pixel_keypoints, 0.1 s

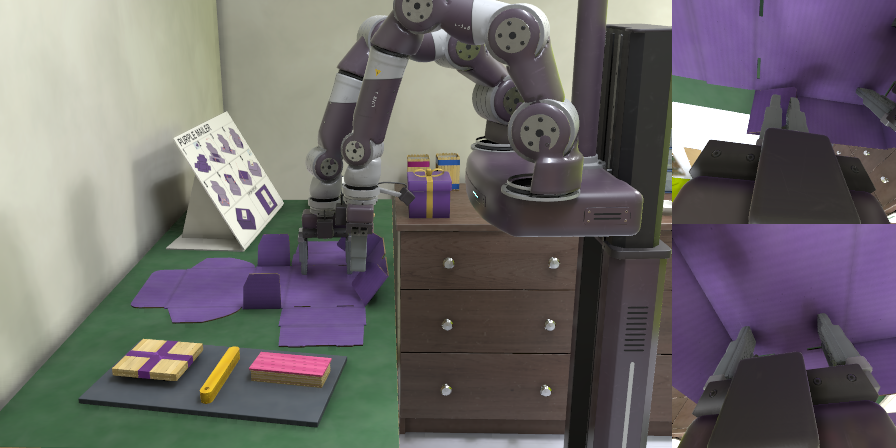R -19 91 1588, 2 96 29, -100 1 4, 84. L 42 75 1438, -3 96 29, 4 -29 96, 11. Base. Camera 561, -2 -96 -29

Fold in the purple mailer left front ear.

R489489502513568502467569502 L513446490514532496510544486 B500500500
